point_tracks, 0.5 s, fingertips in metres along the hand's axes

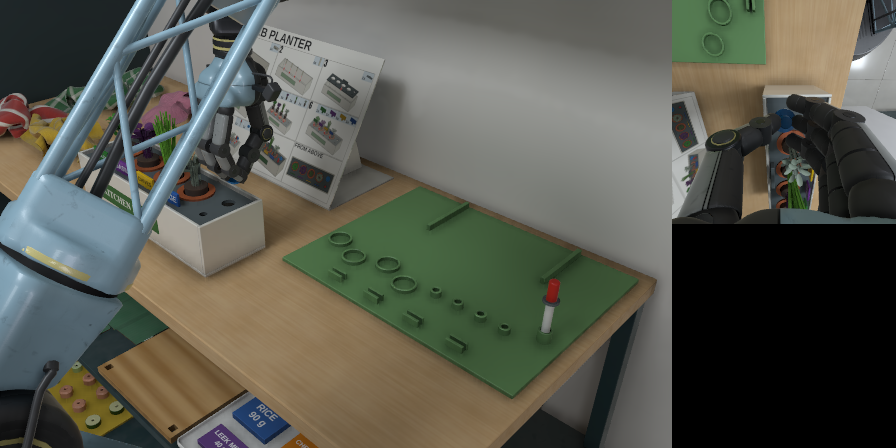R -164 -98 1122, -4 91 42, -73 26 -64, 12, tips 0 -15 175, 30 11 176, 0 20 179, -30 14 176. Base. Camera 662, 0 -86 -51
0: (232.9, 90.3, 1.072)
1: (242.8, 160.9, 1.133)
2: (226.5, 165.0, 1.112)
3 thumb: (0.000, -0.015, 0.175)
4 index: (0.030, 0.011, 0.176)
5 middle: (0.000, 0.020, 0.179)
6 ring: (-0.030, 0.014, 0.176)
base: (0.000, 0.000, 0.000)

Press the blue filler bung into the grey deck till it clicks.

0: (225.6, 103.9, 1.089)
1: (232.0, 173.2, 1.147)
2: (222.4, 176.0, 1.134)
3 thumb: (0.000, -0.014, 0.175)
4 index: (0.030, 0.013, 0.177)
5 middle: (0.000, 0.012, 0.176)
6 ring: (-0.030, 0.017, 0.178)
